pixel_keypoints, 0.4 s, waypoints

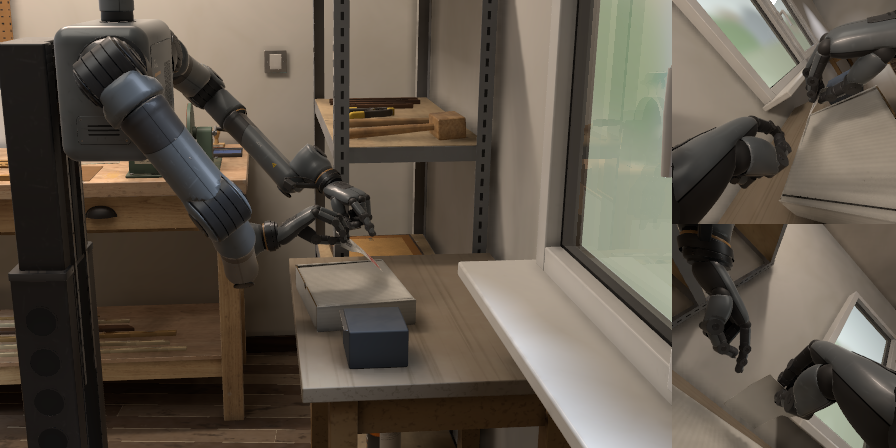R 12 29 1902, 89 45 12, 46 -87 -17, 0, tips 17 41 122, 24 53 124, 6 54 124, -13 50 120. L 47 26 2031, 26 97 1, -66 17 73, 0, tips 35 -77 94, 30 -110 121, 6 -40 65, -13 -38 59. Base. Camera 699, 0 -96 -27

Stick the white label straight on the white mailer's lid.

R453497503499542502505530502t502509497i499494498m500497499r500500500 L506440500t500500500i500500500m500500501r500500500 B500500500
